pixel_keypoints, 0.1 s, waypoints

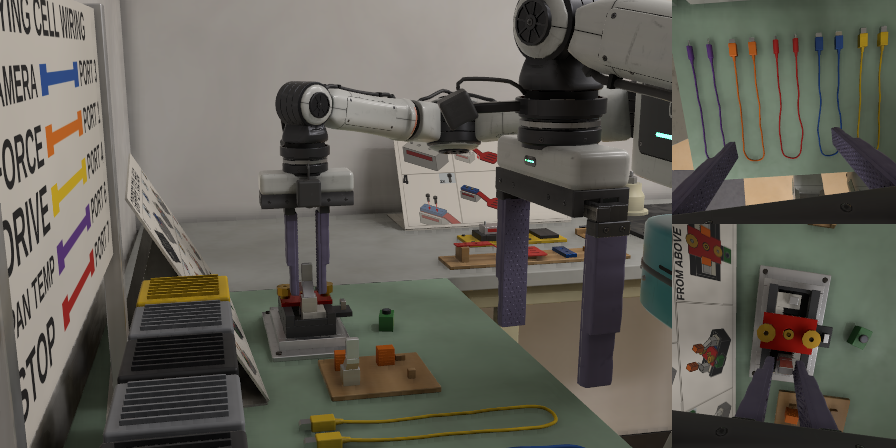R -40 88 1135, 1 98 21, 99 -5 15, 27. L 180 96 663, 1 98 22, -24 -21 95, 128. Base. Camera 420, -2 -98 -21

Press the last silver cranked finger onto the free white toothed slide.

R469424490455550491487547491 L717460501 B500500500
